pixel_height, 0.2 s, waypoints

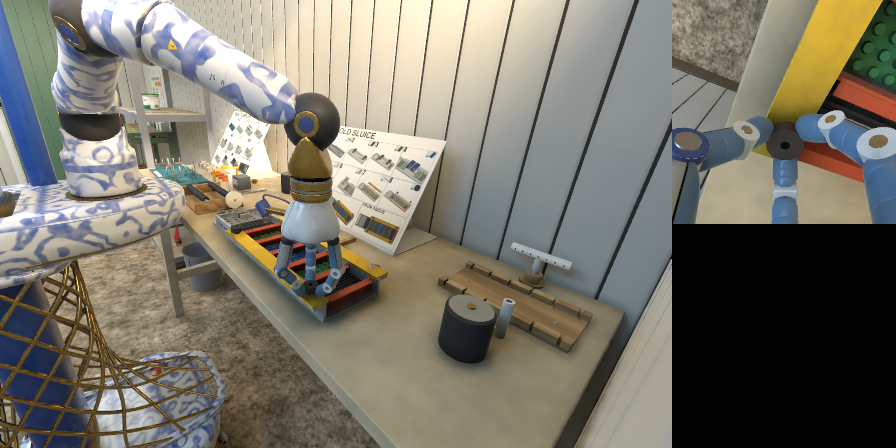R -30 282 424, 0 100 0, 84 0 54, 20, tips 0 -17 146, 16 8 146, -15 10 146. Base. Camera 348, 2 38 93, 100 -4 0

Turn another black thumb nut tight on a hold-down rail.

R310284066499554499485t500512494i484493491m514489491 B500500500
